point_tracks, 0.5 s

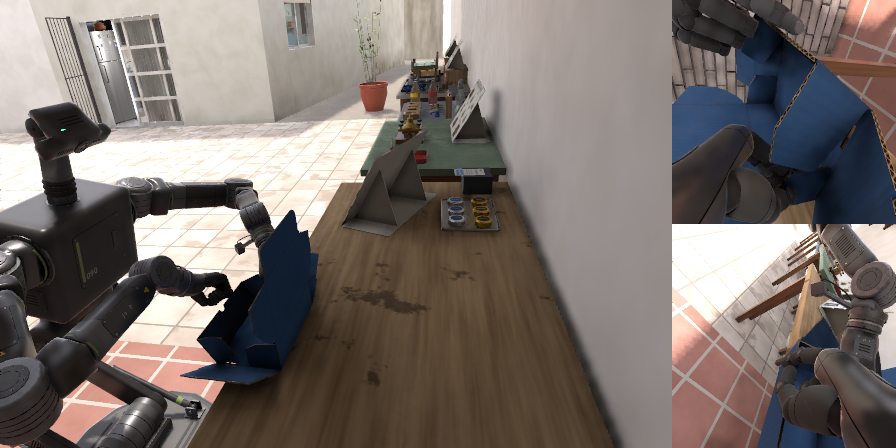R -277 211 1048, 43 82 39, 25 -52 82, 0, tips 33 78 94, 29 109 121, 6 40 64, -10 37 58, -22 37 55. L -113 166 1121, 73 68 12, 24 -41 88, 0, tips 14 -40 124, 24 -51 126, 5 -51 123, -10 -43 56, -22 -42 51. Base. Camera 664, -8 -90 -42
0: (193.5, 271.9, 1.002)
1: (219.0, 313.1, 1.040)
2: (222.8, 307.5, 1.056)
3: (0.033, 0.078, 0.094)
4: (0.029, 0.109, 0.121)
5: (0.006, 0.040, 0.064)
6: (-0.010, 0.037, 0.058)
7: (-0.022, 0.037, 0.055)
10: (256.6, 256.4, 1.106)
11: (292.5, 285.2, 1.130)
12: (290.0, 289.4, 1.112)
13: (0.014, -0.040, 0.124)
14: (0.024, -0.051, 0.126)
15: (0.005, -0.051, 0.123)
16: (-0.010, -0.043, 0.056)
17: (-0.022, -0.042, 0.051)
base: (0.000, 0.000, 0.000)

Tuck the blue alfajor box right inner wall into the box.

0: (203.6, 271.9, 0.999)
1: (229.2, 313.1, 1.037)
2: (232.8, 307.4, 1.054)
4: (0.029, 0.110, 0.121)
5: (0.006, 0.040, 0.065)
10: (259.5, 261.0, 1.112)
11: (294.5, 289.9, 1.138)
12: (292.0, 294.3, 1.120)
13: (0.021, -0.080, 0.101)
14: (0.017, -0.029, 0.115)
15: (0.005, -0.036, 0.114)
